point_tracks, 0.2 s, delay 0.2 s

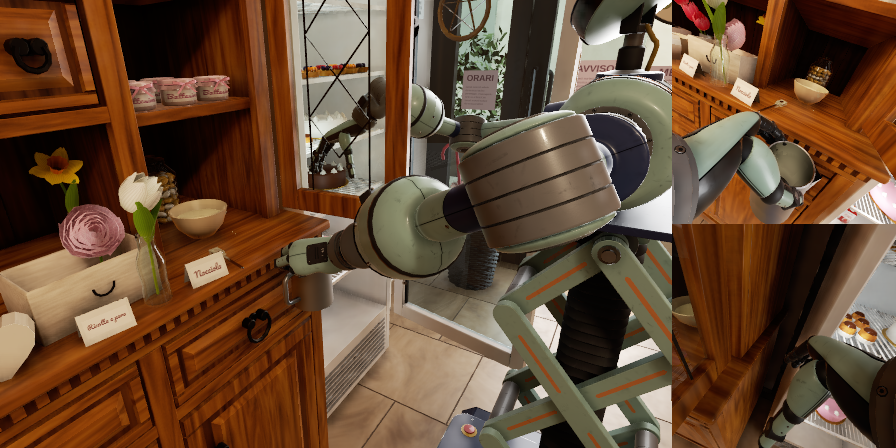R -9 -134 1051, -14 98 13, -82 -19 54, 96, tips 15 -12 123, 21 106 124, 4 106 125, -13 107 122. L -49 71 809, -2 29 96, 100 -5 4, 69, tips 15 -6 124, 24 -89 125, 6 -90 125, -10 -43 55. Camera 1296, -3 -92 -38
0: (338.0, 121.3, 1.036)
1: (350.8, 172.6, 1.020)
2: (313.0, 167.1, 1.082)
3: (0.015, -0.012, 0.123)
4: (0.021, 0.106, 0.124)
5: (0.004, 0.106, 0.125)
6: (-0.013, 0.107, 0.122)
10: (307.4, 244.9, 0.694)
11: (332.7, 258.3, 0.810)
12: (286.8, 261.0, 0.807)
13: (0.015, -0.006, 0.124)
14: (0.024, -0.089, 0.125)
15: (0.006, -0.090, 0.125)
16: (-0.010, -0.043, 0.055)

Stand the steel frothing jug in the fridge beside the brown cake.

0: (337.1, 163.0, 1.073)
1: (344.5, 212.5, 1.040)
2: (308.0, 204.5, 1.103)
10: (328.1, 263.7, 0.723)
11: (346.0, 274.3, 0.840)
12: (309.2, 276.5, 0.837)
13: (0.017, -0.034, 0.121)
14: (0.023, -0.076, 0.125)
15: (0.006, -0.077, 0.123)
